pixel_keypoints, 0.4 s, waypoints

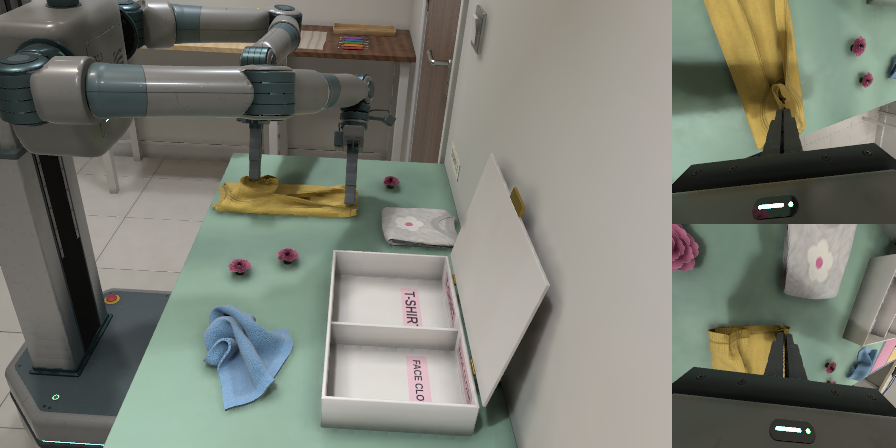R 33 -58 1376, -6 100 2, -2 1 -100, 4. L -194 -120 1390, -6 98 17, -2 16 -99, 2. Base. Camera 723, 4 -84 -54

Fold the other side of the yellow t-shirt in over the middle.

R516392518513466505513465511 L422364529420438525420437520
